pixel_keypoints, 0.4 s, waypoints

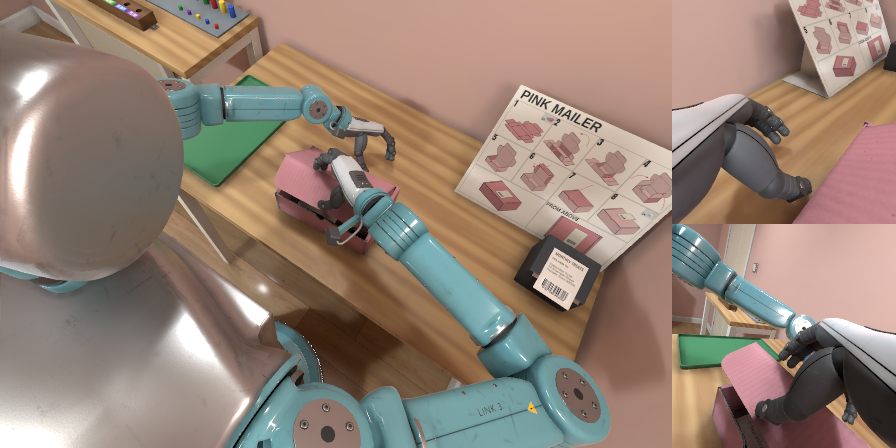R -28 -78 674, -52 8 85, -7 -100 5, 60, tips 16 9 125, 21 85 125, 4 84 125. L 105 -155 862, 30 77 56, -83 50 -24, 60, tips 15 -9 124, 22 -85 125, 4 -84 125. Base. Camera 1553, 2 -45 -89

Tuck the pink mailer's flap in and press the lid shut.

R519424511486470510484414509t498500500i500500500m501500500 L527341498525420497553396499t500501500i500500500m500500500 B500500500
